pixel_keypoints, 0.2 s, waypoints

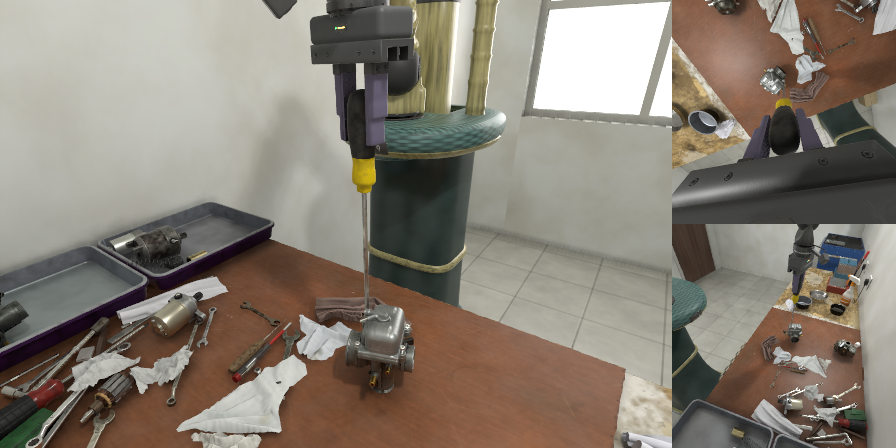R 29 -105 454, 6 92 40, -63 -27 72, 33. Camera 437, -3 -91 -41

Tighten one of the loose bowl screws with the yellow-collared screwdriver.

R522184493533367495518357493
